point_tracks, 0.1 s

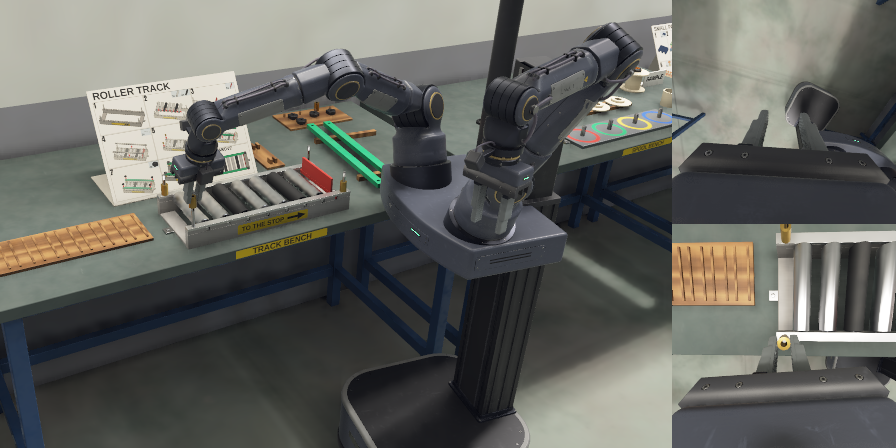R -332 -64 1786, -25 69 68, 79 -26 55, 17. L 271 -6 1363, -6 87 50, -68 -40 62, 43. Base. Camera 981, 6 -87 -49
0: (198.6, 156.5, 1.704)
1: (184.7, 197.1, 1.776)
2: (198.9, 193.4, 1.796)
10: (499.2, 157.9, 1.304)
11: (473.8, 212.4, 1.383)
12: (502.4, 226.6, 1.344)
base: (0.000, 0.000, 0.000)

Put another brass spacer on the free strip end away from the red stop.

0: (198.4, 157.5, 1.705)
1: (187.8, 197.3, 1.781)
2: (195.5, 195.2, 1.792)
10: (499.3, 157.9, 1.304)
11: (473.9, 212.4, 1.383)
12: (502.4, 226.6, 1.344)
